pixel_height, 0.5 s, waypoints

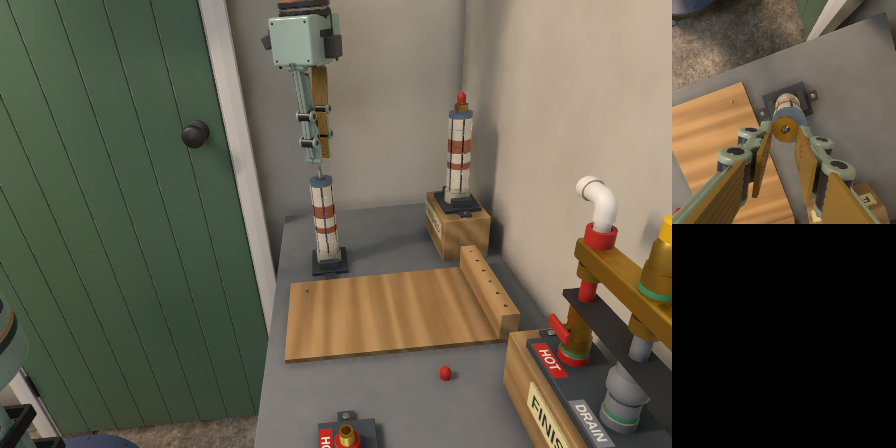R -59 259 826, -1 100 -1, 42 1 91, 26. Base. Camera 534, -4 46 89, 100 9 0

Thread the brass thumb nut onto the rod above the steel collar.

R322148271500491499497 B500500500
